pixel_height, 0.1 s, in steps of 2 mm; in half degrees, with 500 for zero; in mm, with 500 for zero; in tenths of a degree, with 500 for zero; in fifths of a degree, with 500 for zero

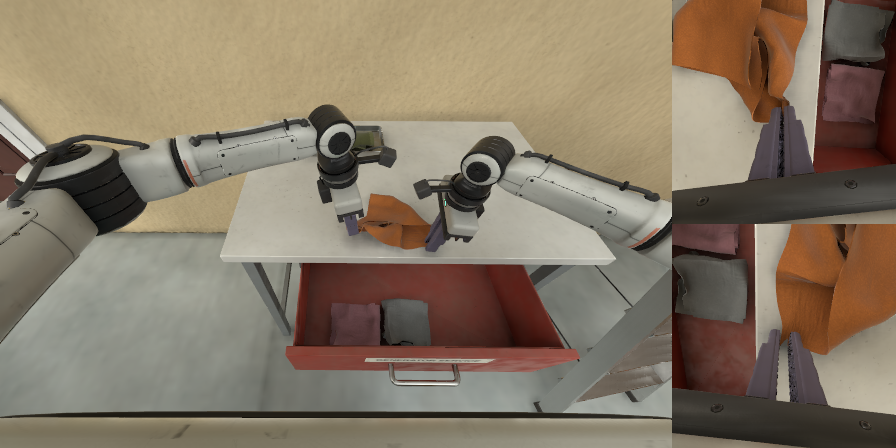R 229 515 344, -3 100 7, 11 -7 99, 11. L 38 471 358, 18 98 5, 17 2 -98, 2. Base. Head 0 52. Camera 1328, 0 79 62, 100 0 0

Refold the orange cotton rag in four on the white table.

R430242406500500500497 L351227428500500500503 B500500500 E500501
